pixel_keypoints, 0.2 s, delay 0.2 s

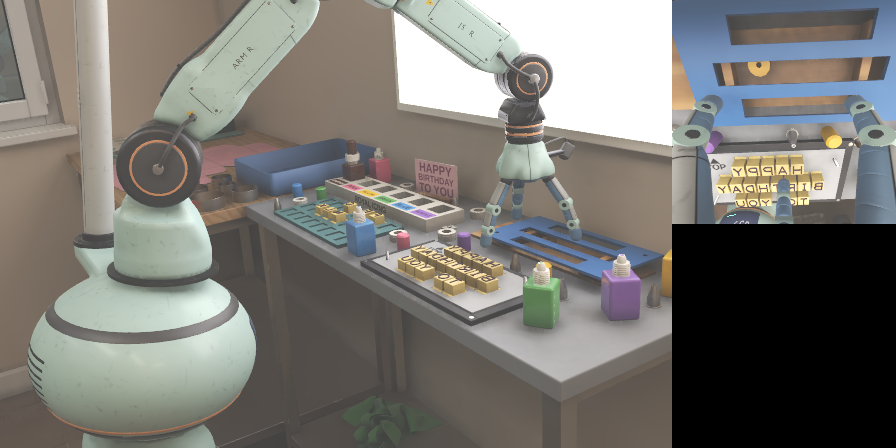R 317 6 1185, 10 94 31, -6 32 -95, 142, tips 0 -82 147, 70 41 147, -71 41 147. Base. Camera 471, -9 -95 -31

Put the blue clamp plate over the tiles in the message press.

R691399502698481497686528507t500500500i500500500m500500500 B500500500
